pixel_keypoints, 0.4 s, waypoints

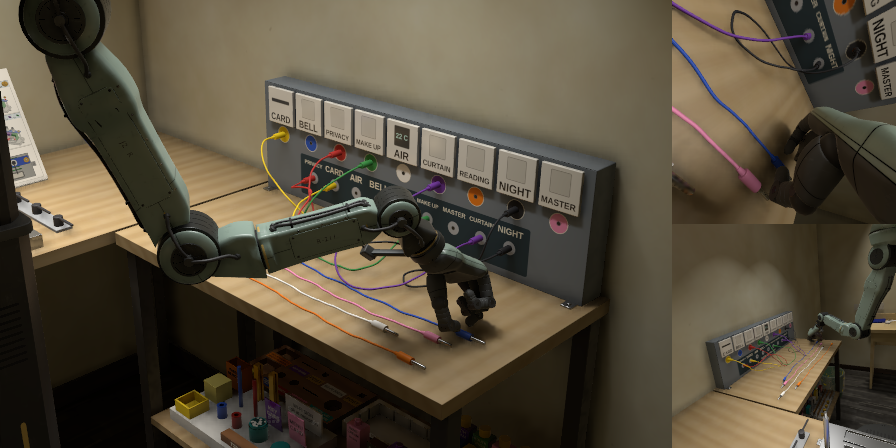R 227 186 1610, 24 97 -1, 70 -17 69, 12, tips 22 34 128, 23 78 130, 8 52 89, -14 49 79. Camera 1620, 0 -92 -39

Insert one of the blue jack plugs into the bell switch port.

R613562504623665504636656506t500499500i500500500m500501499r500500499
